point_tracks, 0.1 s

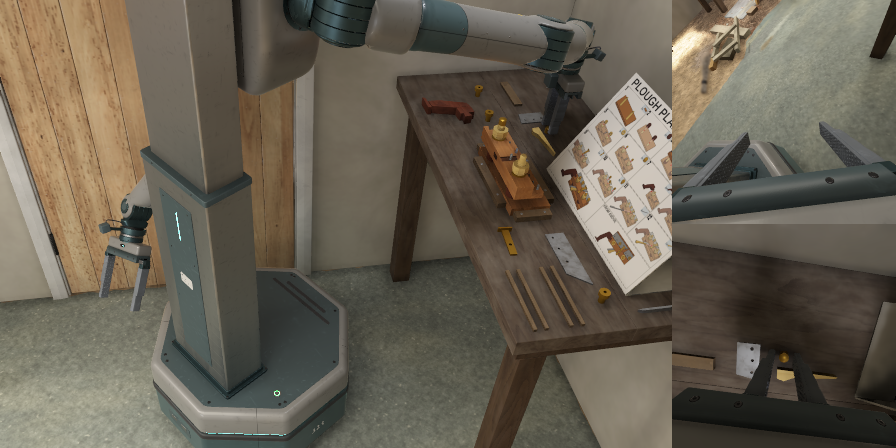R 566 -262 1832, -4 74 67, 16 67 -73, 33. L -593 207 1899, -21 98 6, -80 -21 57, 128. Base. Camera 1845, 3 -74 -67
0: (560.8, 84.3, 1.752)
1: (545.4, 118.3, 1.851)
2: (553.1, 129.7, 1.813)
10: (126.7, 256.1, 1.892)
11: (102.1, 291.6, 1.942)
12: (135.6, 306.2, 1.857)
base: (0.000, 0.000, 0.000)

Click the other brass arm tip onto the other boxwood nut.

0: (560.0, 87.5, 1.758)
1: (544.7, 121.2, 1.858)
2: (552.4, 132.6, 1.820)
10: (126.7, 256.2, 1.892)
11: (102.1, 291.7, 1.941)
12: (135.6, 306.3, 1.857)
